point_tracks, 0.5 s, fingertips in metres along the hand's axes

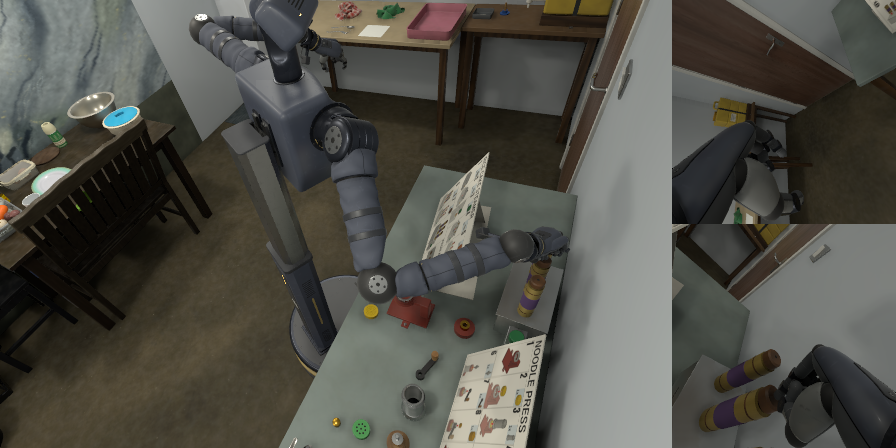R 544 85 1009, 49 61 63, 63 -74 23, 0, tips 21 44 80, 17 48 125, 6 44 74, -10 40 66, -22 38 60. L -3 -603 1502, 13 28 95, -99 12 10, 32, tips 15 -15 124, 15 -79 126, 6 -43 74, -10 -41 66, -22 -39 59. Base. Camera 1963, -15 -65 -74
0: (537.3, 228.0, 0.933)
1: (542.7, 258.7, 1.007)
2: (546.6, 252.8, 1.011)
3 thumb: (0.021, 0.044, 0.080)
4 index: (0.017, 0.048, 0.125)
5 middle: (0.006, 0.044, 0.074)
6 ring: (-0.010, 0.040, 0.066)
7 little: (-0.022, 0.038, 0.060)
10: (329.6, 44.7, 1.388)
11: (327.6, 67.9, 1.505)
12: (340.7, 65.8, 1.499)
13 thumb: (0.015, -0.015, 0.124)
14 index: (0.015, -0.079, 0.126)
15 middle: (0.006, -0.043, 0.074)
16 ring: (-0.010, -0.041, 0.066)
17 little: (-0.022, -0.039, 0.059)
base: (0.000, 0.000, 0.000)

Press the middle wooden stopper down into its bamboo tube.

0: (534.3, 234.7, 0.951)
1: (539.5, 264.5, 1.025)
2: (543.3, 258.8, 1.029)
4 index: (0.017, 0.048, 0.124)
5 middle: (0.006, 0.043, 0.074)
10: (329.4, 44.9, 1.388)
11: (327.4, 68.1, 1.505)
12: (340.5, 65.9, 1.500)
13 thumb: (0.016, -0.015, 0.124)
15 middle: (0.006, -0.043, 0.073)
17 little: (-0.022, -0.039, 0.060)
